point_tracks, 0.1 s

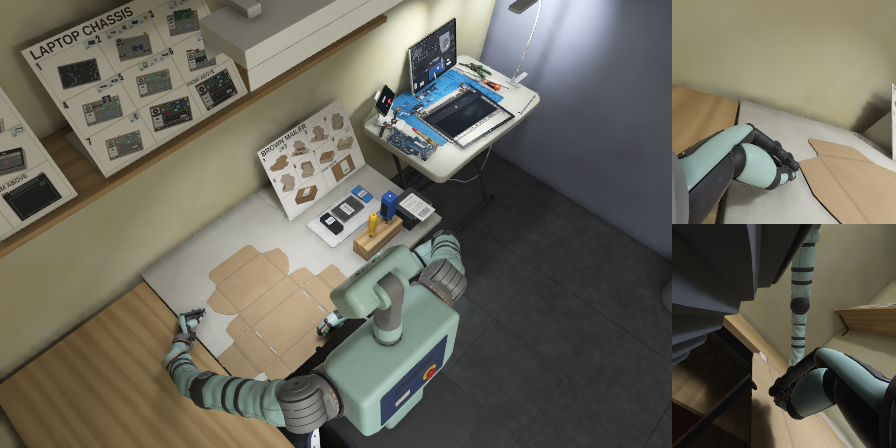R -41 358 1677, -51 72 47, -69 -2 -72, 0, tips 10 38 101, 19 39 105, 3 42 106. L -447 295 1734, 61 -34 72, 75 53 -39, 0, tips 10 -37 104, 20 -40 105, 2 -42 106. Base. Camera 1597, 1 -59 -81
0: (341.6, 310.2, 1.620)
1: (324.5, 333.4, 1.684)
2: (320.1, 334.3, 1.670)
3: (0.010, 0.038, 0.101)
4: (0.019, 0.039, 0.105)
5: (0.003, 0.042, 0.106)
10: (171.2, 329.0, 1.648)
11: (203.2, 313.3, 1.730)
12: (199.2, 309.7, 1.737)
13: (0.010, -0.037, 0.104)
14: (0.020, -0.040, 0.105)
15: (0.002, -0.042, 0.106)
base: (0.000, 0.000, 0.000)

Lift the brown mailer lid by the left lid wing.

0: (341.7, 312.0, 1.628)
1: (324.7, 335.0, 1.692)
2: (320.3, 335.9, 1.678)
4: (0.019, 0.040, 0.104)
5: (0.004, 0.040, 0.104)
10: (171.2, 329.0, 1.648)
11: (203.2, 313.2, 1.730)
12: (199.3, 309.7, 1.738)
13: (0.011, -0.038, 0.103)
14: (0.019, -0.040, 0.105)
15: (0.002, -0.041, 0.106)
